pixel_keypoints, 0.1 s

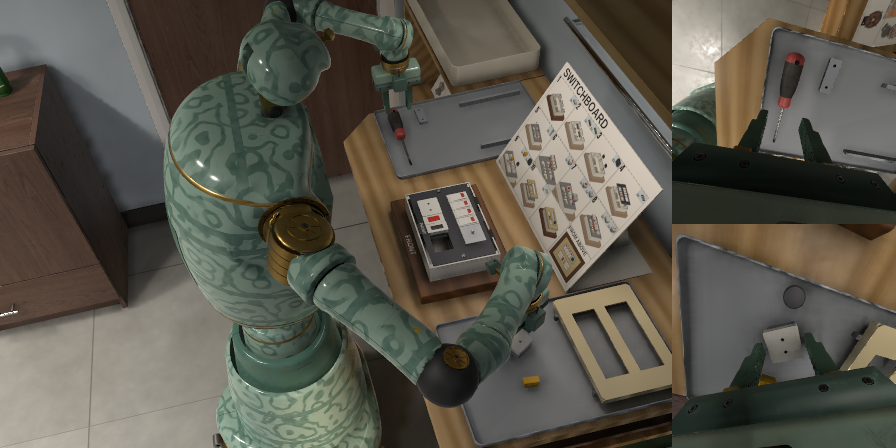R 353 219 1379, 11 66 74, 74 -55 39, 55. L 156 -298 1778, 11 66 74, 98 -21 4, 44. Base. Camera 1242, -11 -67 -74

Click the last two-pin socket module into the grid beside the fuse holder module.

R683614502666684502690649502 L558264500 B500500500
